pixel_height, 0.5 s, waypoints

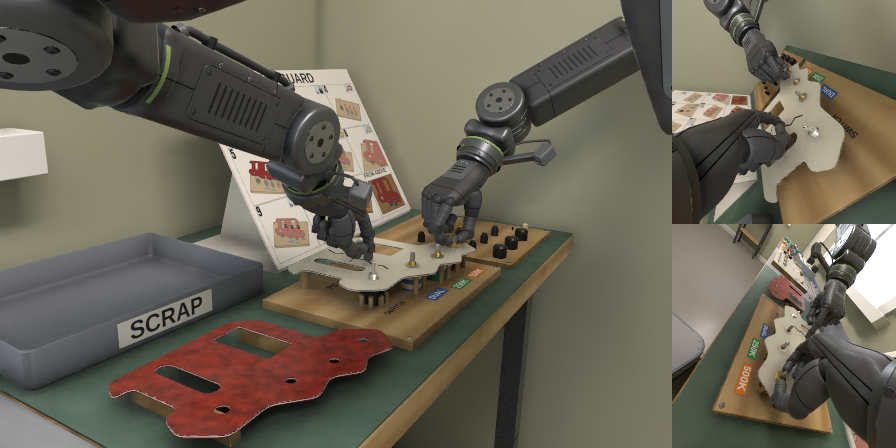R 158 243 776, -5 100 -4, -78 -7 -62, 4, tips 15 27 90, 15 51 91, 5 36 62, -8 34 55, -18 33 50. L 5 237 675, -9 99 11, -52 5 -85, 0, tips 27 -66 80, 24 -92 102, 5 -33 54, -8 -32 50, -19 -32 46. Base. Camera 273, 0 26 96, 100 -1 0

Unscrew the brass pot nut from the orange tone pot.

R451247029499385500497t500502500i500499500m500500498r500500499l500500497 L335276024495500504501t500500500i500519504m500500500r500500500l500500500 B500500500
